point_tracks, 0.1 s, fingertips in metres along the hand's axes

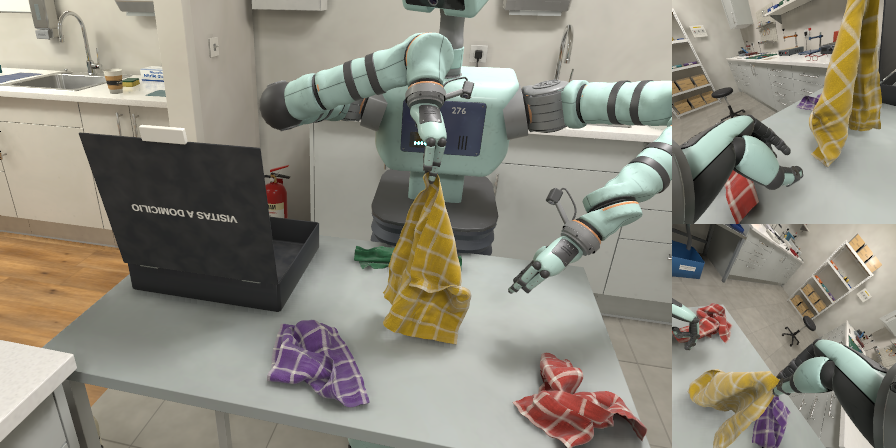R 156 -79 843, -1 91 42, -5 42 -90, 0, tips 8 36 105, 15 41 105, 5 39 53. L 316 105 896, -50 61 62, 53 -36 77, 11, tips 13 -23 104, 13 -56 105, 5 -36 62. Base. Camera 598, 1 -90 -43
0: (436.6, 102.1, 0.792)
1: (428.9, 173.3, 0.852)
2: (430.3, 177.4, 0.834)
3 thumb: (0.008, 0.036, 0.105)
4 index: (0.015, 0.041, 0.105)
5 middle: (0.005, 0.039, 0.053)
10: (569.2, 243.2, 0.821)
11: (517.8, 279.1, 0.908)
12: (513.3, 287.0, 0.884)
13 thumb: (0.013, -0.023, 0.104)
14 index: (0.013, -0.056, 0.105)
15 middle: (0.005, -0.036, 0.062)
base: (0.000, 0.000, 0.000)

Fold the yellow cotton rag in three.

0: (436.9, 97.9, 0.794)
1: (428.4, 169.2, 0.854)
2: (431.6, 173.3, 0.836)
3 thumb: (0.014, 0.053, 0.100)
4 index: (0.016, 0.028, 0.100)
5 middle: (0.005, 0.038, 0.053)
10: (569.1, 243.2, 0.821)
11: (517.8, 279.1, 0.908)
12: (513.3, 287.0, 0.884)
13 thumb: (0.013, -0.022, 0.104)
